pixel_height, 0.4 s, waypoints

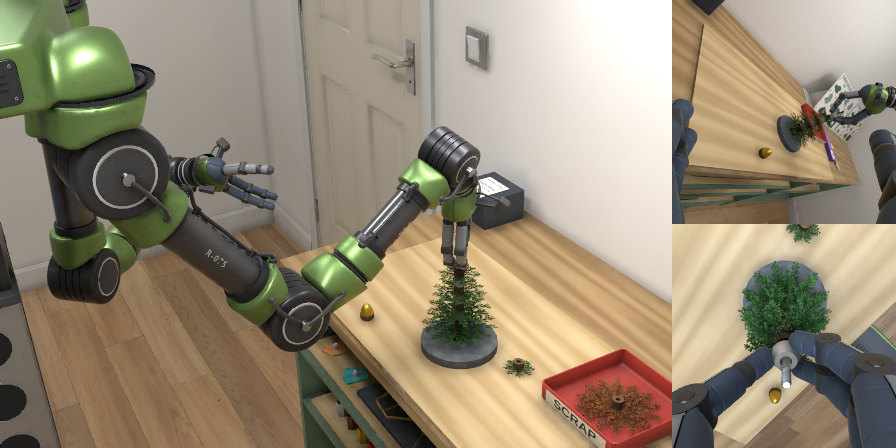R 165 808 1348, 0 100 0, -35 0 -94, 11, tips 0 -15 145, 12 12 147, -12 12 147. L -185 783 1624, 96 22 -15, 8 -77 -63, 126, tips 0 75 145, 12 -74 147, -12 -74 147. Base. Camera 1005, -3 48 88, 100 6 0

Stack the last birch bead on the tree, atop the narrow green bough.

R458257195499501500509t500495500i500505500m500505500 L267185222500500500500 B500500500
